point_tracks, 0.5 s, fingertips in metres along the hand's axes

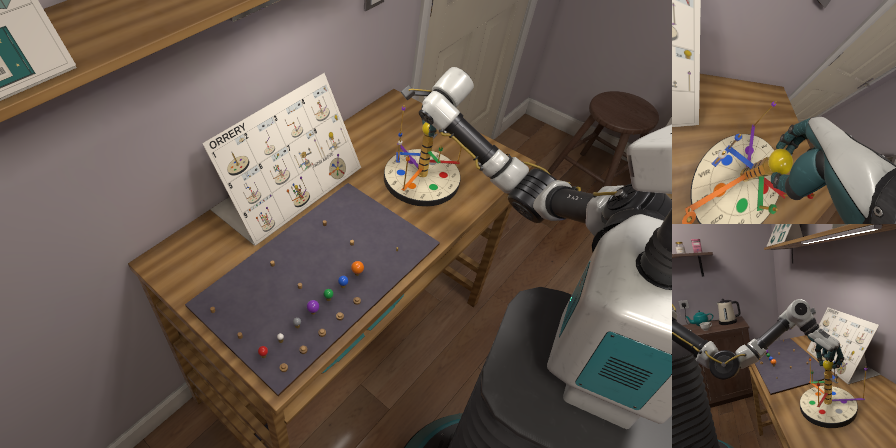R 253 -263 1452, 0 67 75, -2 -75 67, 32, tips 13 23 124, 25 69 125, 6 70 125, -10 43 56, -22 42 51. Base. Camera 1902, 0 -67 -75
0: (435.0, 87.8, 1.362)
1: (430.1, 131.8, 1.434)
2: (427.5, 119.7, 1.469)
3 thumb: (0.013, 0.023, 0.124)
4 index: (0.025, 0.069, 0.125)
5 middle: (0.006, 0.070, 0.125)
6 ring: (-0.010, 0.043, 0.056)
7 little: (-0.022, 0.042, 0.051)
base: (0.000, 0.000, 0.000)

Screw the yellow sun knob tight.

0: (435.4, 87.8, 1.362)
1: (429.6, 130.2, 1.439)
2: (428.6, 121.6, 1.464)
3 thumb: (0.024, 0.056, 0.112)
4 index: (0.022, 0.053, 0.120)
5 middle: (0.005, 0.055, 0.119)
7 little: (-0.021, 0.042, 0.051)
